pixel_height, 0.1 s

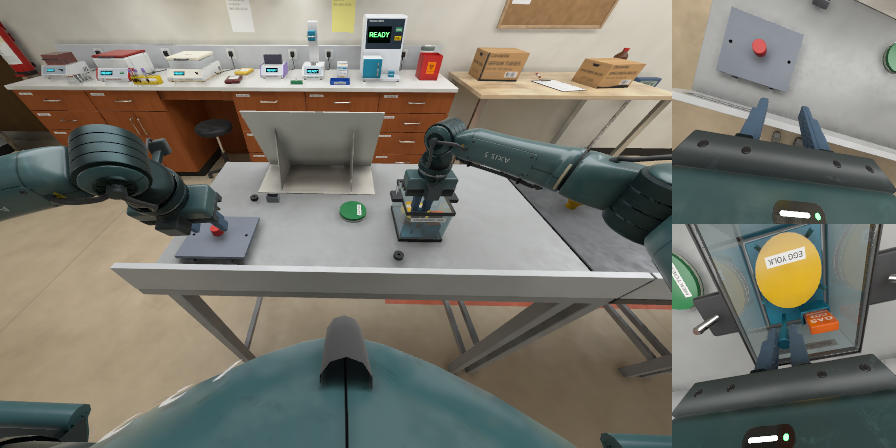R 220 406 442, 0 100 0, 100 0 -1, 15. L -250 316 307, -3 91 42, 100 0 7, 43. Base. Camera 498, 0 71 70, 100 0 0

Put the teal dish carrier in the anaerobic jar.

R417212091500500500511 L208224181 B500500500
